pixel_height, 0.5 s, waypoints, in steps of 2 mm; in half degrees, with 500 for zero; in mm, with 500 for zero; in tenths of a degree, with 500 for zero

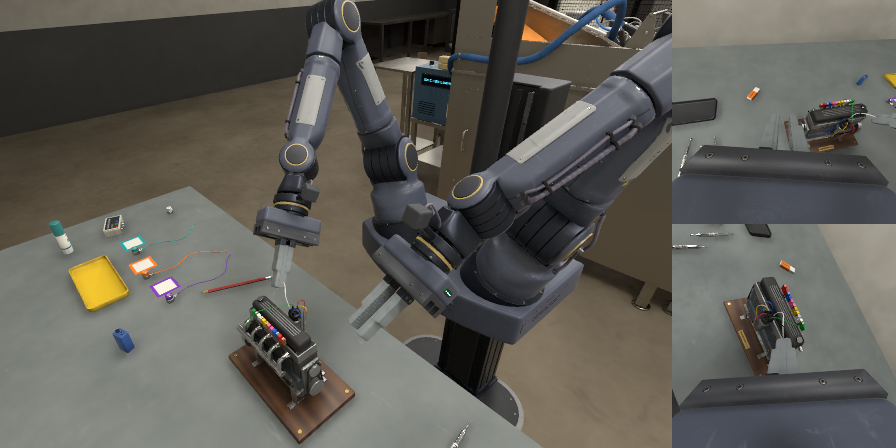R -115 441 513, -16 69 -71, -83 -49 -28, 0. L 23 389 360, -73 58 -38, -46 0 89, 13. Base. Camera 1461, -2 54 84, 100 3 0

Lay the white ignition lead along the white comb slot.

R260284517510437529501 L362324536 B500500500
